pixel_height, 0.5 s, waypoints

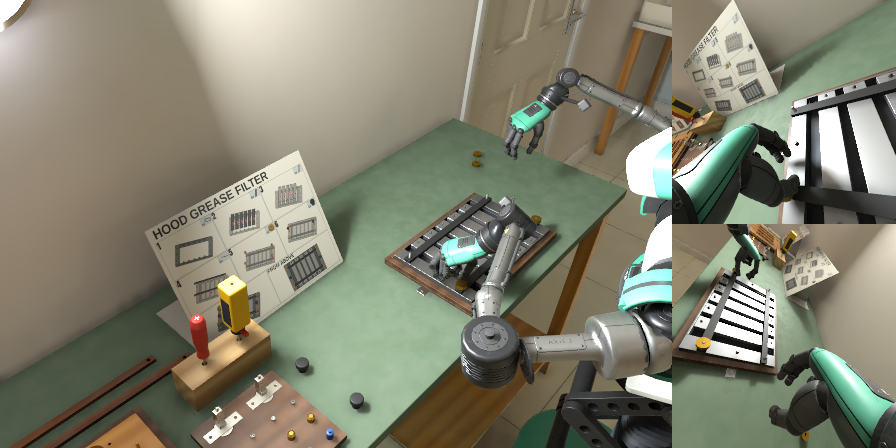R 520 839 1383, 1 100 1, -93 1 -36, 37, tips 15 21 124, 24 73 126, 7 73 125, -10 40 66, -21 39 60. L 282 936 989, -1 100 1, 97 1 -25, 28, tips 20 -28 124, 24 -71 126, 7 -71 125, -10 -40 66, -21 -39 60. Base. Camera 991, 1 62 78, 100 -1 0

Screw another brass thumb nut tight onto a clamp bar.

R521151152t500500500i500500499m500500500r500500500l499500499 L460282054500499499508t493507501r500500500l500500500 B500500500
